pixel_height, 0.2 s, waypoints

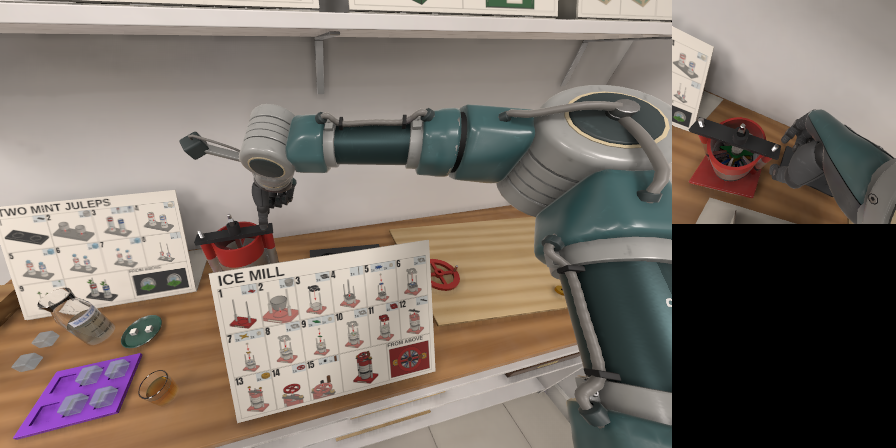R -153 279 393, -22 98 -1, -13 -2 99, 23, tips 15 20 125, 15 73 125, 7 43 74, -10 40 65, -21 39 59. Base. Head 3 37. Camera 569, 0 61 79, 100 0 0

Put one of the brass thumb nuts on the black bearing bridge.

R291216287499513499501t501501500i500500500m500500500r500500501l500500499 B500500500 E500500
